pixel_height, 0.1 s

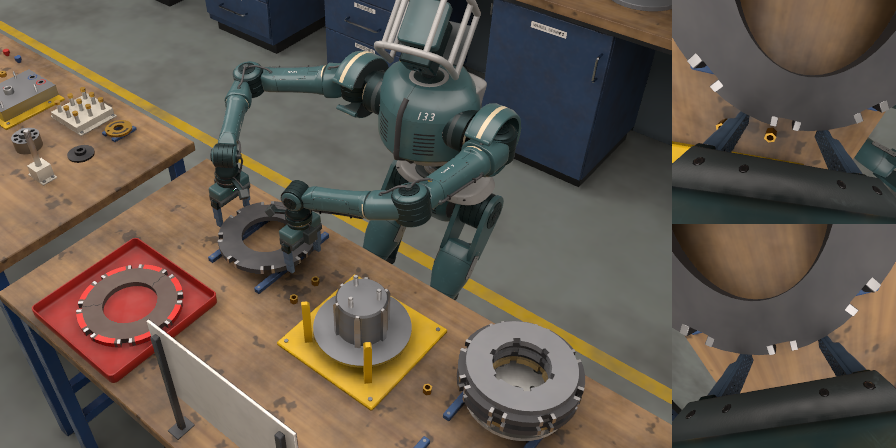R -335 1434 1613, -2 100 3, -66 1 -75, 91. L -129 1434 1433, 3 100 -3, 66 0 75, 92. Base. Camera 1490, -2 68 74, 100 3 0

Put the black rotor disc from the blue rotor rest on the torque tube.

R233199114498500498501 L299238114502499503499 B500500500
